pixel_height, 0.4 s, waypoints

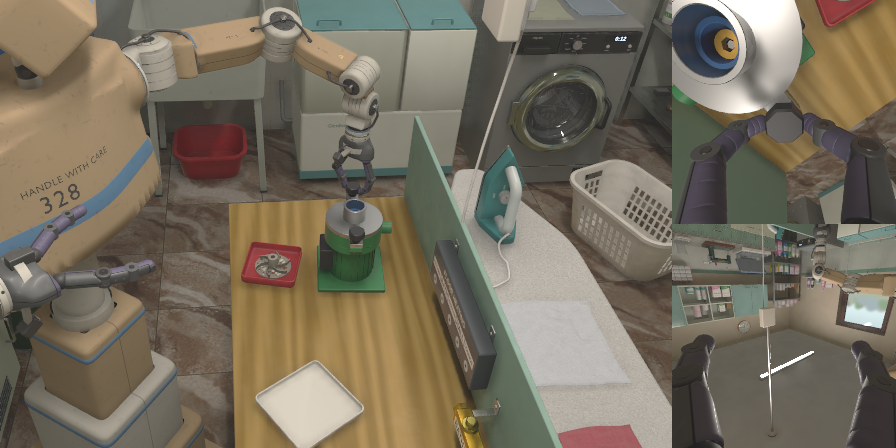R -267 609 699, 66 7 75, -75 -4 66, 126, tips 0 -74 146, 0 74 147. L 92 1024 1407, 0 100 0, -83 0 56, 29, tips 0 23 145, 0 -22 146. Base. Camera 1226, 3 63 78, 100 -5 0

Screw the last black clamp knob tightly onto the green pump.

R107237620500500500500 L352186202500605500485t500482493i500527489 B500500500
